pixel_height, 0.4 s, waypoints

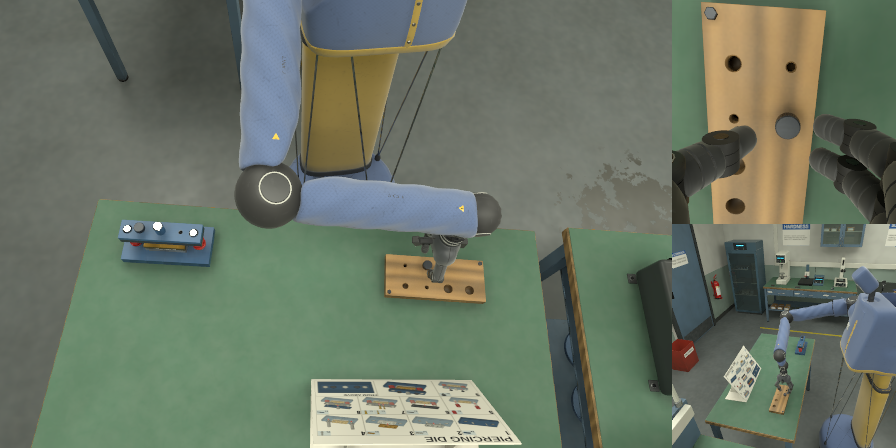R 346 1233 443, -1 100 1, 5 0 100, 44, tips 0 -34 177, 15 33 178, -15 33 178. Base. Camera 1323, 7 91 40, 100 -7 0

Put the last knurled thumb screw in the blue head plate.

R431260089500500499499t500500500i500501500m500500501 B500500500
